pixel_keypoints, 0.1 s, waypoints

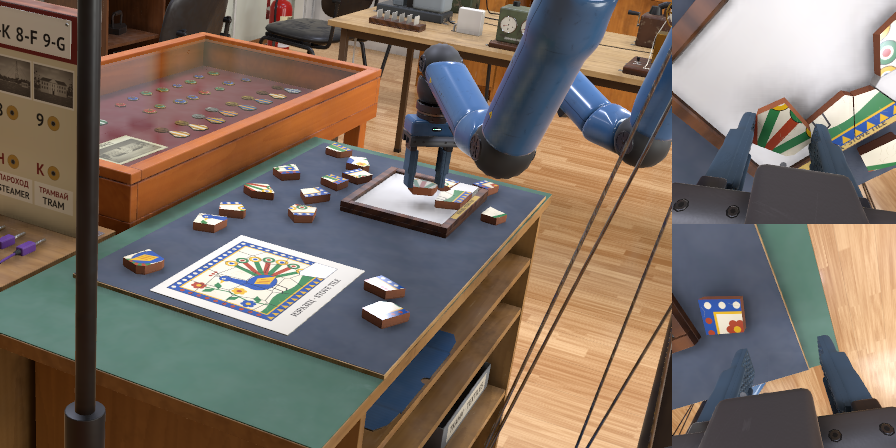R 378 -134 2085, -10 92 37, 57 -25 78, 61. L 168 -83 1902, -10 93 36, 96 0 28, 52. Base. Camera 687, 10 -92 -37

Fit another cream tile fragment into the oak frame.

R689319500671408500687397500 L608330533616421527584415539 B500500500
